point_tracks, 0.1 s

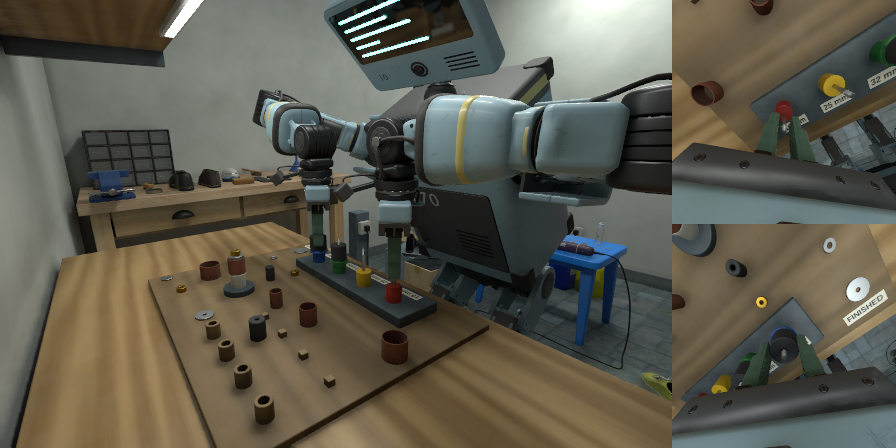R -41 30 764, 1 96 26, -12 -26 96, 36. L 97 75 573, 2 97 26, 18 -26 95, 16. Base. Camera 308, -3 -97 -25
0: (315.2, 183.1, 0.733)
1: (317.6, 240.2, 0.738)
2: (315.9, 232.9, 0.791)
10: (394.5, 197.2, 0.542)
11: (393.3, 263.7, 0.590)
12: (392.8, 271.9, 0.556)
base: (0.000, 0.000, 0.000)

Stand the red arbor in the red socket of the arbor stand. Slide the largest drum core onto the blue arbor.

0: (315.1, 183.3, 0.733)
1: (317.4, 240.0, 0.741)
2: (315.9, 233.4, 0.789)
10: (394.4, 197.1, 0.542)
11: (393.2, 263.6, 0.590)
12: (392.7, 271.7, 0.556)
